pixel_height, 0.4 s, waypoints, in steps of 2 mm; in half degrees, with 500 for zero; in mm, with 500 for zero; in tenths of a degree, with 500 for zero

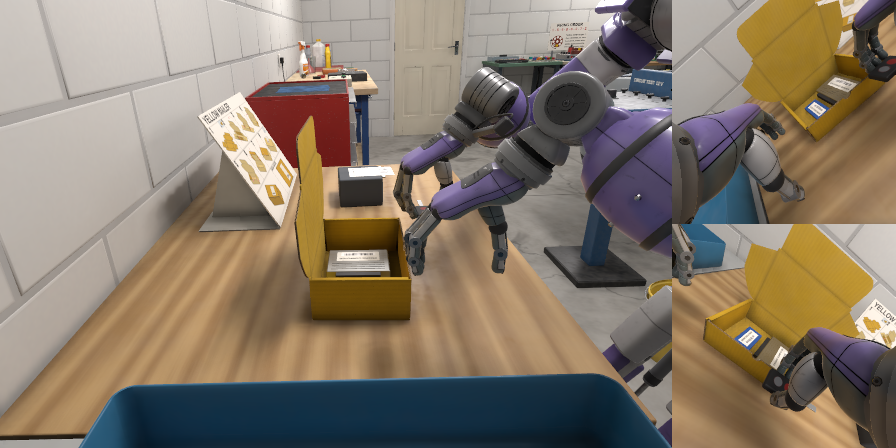R 141 295 735, -2 100 0, -100 -2 -3, 28, tips 14 19 125, 21 62 126, 4 62 125, -12 61 122. L 148 278 510, 0 100 0, 97 0 -23, 84, tips 15 3 124, 21 -96 125, 4 -96 125, -13 -96 122. Base. Camera 1210, -2 39 92, 100 4 0

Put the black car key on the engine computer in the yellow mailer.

R420216458500493501485t500521495i499489496m500496498r500496498 L457260466500500500500t500500500i500499500m500500500r500499500
